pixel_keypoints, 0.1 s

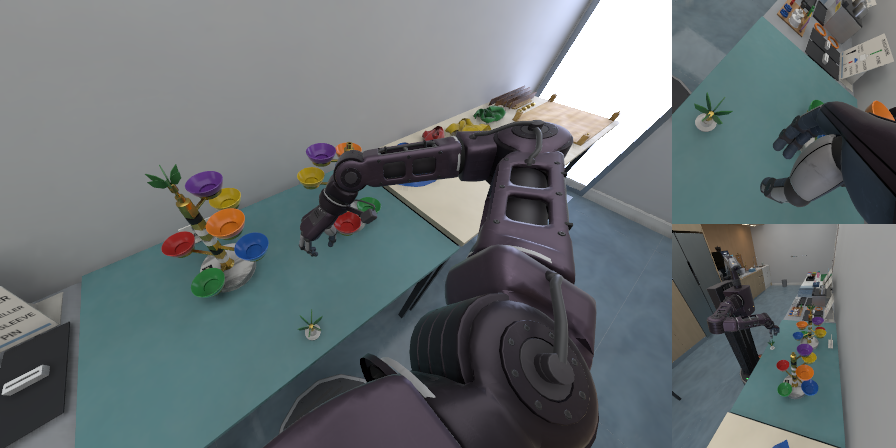R -33 54 529, 12 60 79, -91 39 -16, 28, tips 13 19 104, 20 60 106, 5 60 105, -8 34 55, -18 33 50. Base. Head -36 49. Camera 672, 0 -65 -76

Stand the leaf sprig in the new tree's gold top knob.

R475492522t499500500i501500500m500500500r500500499l500500500 B500500500 E500500
